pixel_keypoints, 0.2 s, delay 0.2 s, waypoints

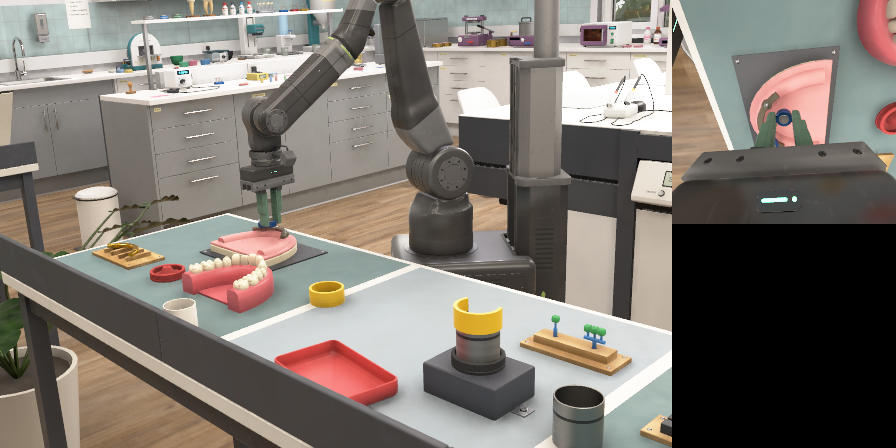R -141 -11 1675, 5 96 27, -73 22 -64, 22. Base. Camera 515, -5 -96 -27

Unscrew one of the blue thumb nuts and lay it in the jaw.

R421422498430503489421502507 B500500500
